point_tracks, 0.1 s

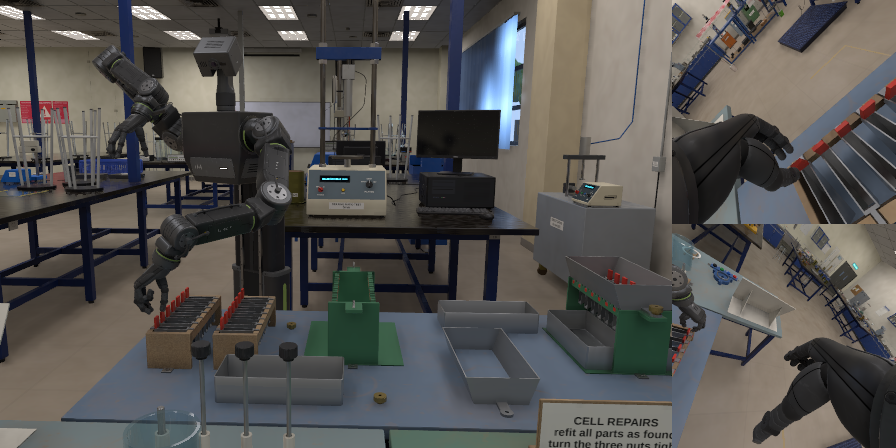R -585 -199 1520, -1 99 17, -54 14 -83, 81, tips 13 -10 103, 18 89 104, 3 90 105, -11 90 102, -24 88 86. L -435 202 1283, 14 98 16, 99 -13 -6, 18, tips 13 -24 105, 20 -55 106, 5 -54 105, -8 -34 56, -18 -32 50. Base. Camera 562, 1 -99 -17
0: (128.1, 110.4, 1.500)
1: (145.3, 152.7, 1.562)
2: (115.0, 153.9, 1.479)
3: (0.013, -0.010, 0.103)
4: (0.018, 0.089, 0.104)
5: (0.003, 0.090, 0.105)
6: (-0.011, 0.090, 0.102)
7: (-0.024, 0.088, 0.086)
10: (145.0, 258.7, 1.264)
11: (162.3, 305.8, 1.282)
12: (147.0, 307.7, 1.284)
13: (0.013, -0.024, 0.105)
14: (0.020, -0.055, 0.106)
15: (0.005, -0.054, 0.105)
16: (-0.008, -0.034, 0.056)
17: (-0.018, -0.032, 0.050)
base: (0.000, 0.000, 0.000)

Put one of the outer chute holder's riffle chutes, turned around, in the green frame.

0: (128.2, 110.4, 1.500)
1: (145.4, 152.7, 1.562)
2: (115.1, 153.8, 1.479)
10: (145.5, 265.7, 1.266)
11: (161.4, 312.8, 1.284)
12: (147.9, 314.4, 1.286)
13: (0.013, -0.027, 0.105)
14: (0.020, -0.051, 0.106)
15: (0.005, -0.051, 0.105)
